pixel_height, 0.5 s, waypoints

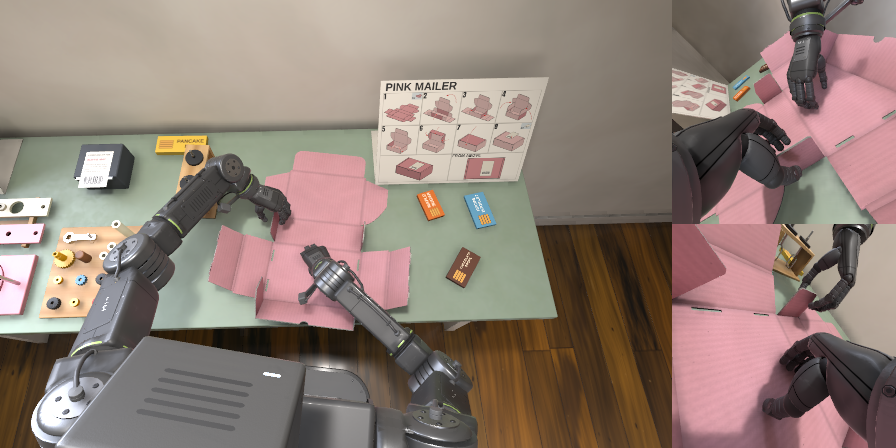R -62 1027 308, -1 100 1, -47 -1 88, 49, tips 12 7 104, 18 70 105, 3 68 105, -11 71 102, -23 73 92. L -167 975 426, -2 98 -17, -100 -1 9, 30, tips 13 -18 104, 18 -61 105, 4 -60 105, -10 -61 102, -23 -62 92. Base. Camera 1042, 0 92 39, 100 0 0

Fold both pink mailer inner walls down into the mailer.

R313269002499500499499t500503500i500500501m500502501r500501500l500500500 L272218065500500500484t500494500i500510500m499510500r500512500l500510500 B500500500
